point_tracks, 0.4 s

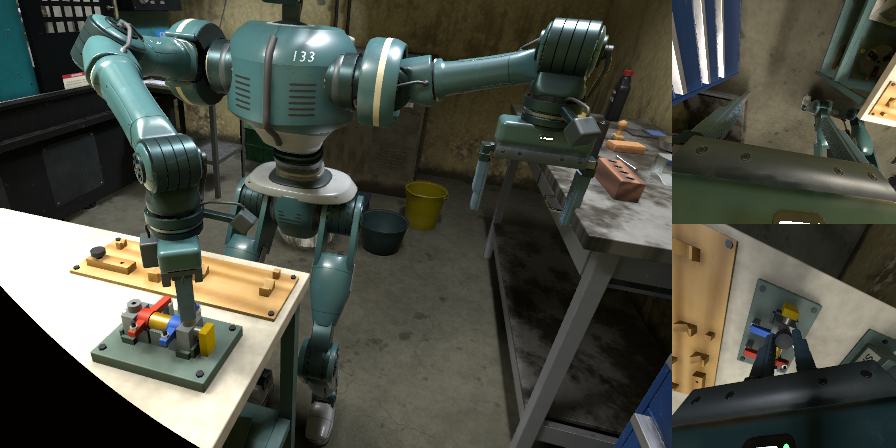R -209 113 582, -7 88 47, 35 46 -82, 23. L 260 -23 585, -7 88 47, -96 -18 19, 110. Base. Camera 488, 7 -88 -47
0: (176.4, 228.5, 0.526)
1: (184.9, 294.0, 0.600)
2: (186.6, 313.2, 0.564)
10: (545.6, 122.2, 0.528)
11: (471.8, 198.9, 0.597)
12: (568.7, 215.1, 0.572)
base: (0.000, 0.000, 0.000)

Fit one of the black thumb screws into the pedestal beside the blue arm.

0: (176.8, 229.2, 0.526)
1: (195.3, 298.0, 0.595)
2: (175.8, 310.0, 0.570)
10: (545.7, 122.3, 0.528)
11: (471.8, 199.0, 0.597)
12: (568.7, 215.1, 0.572)
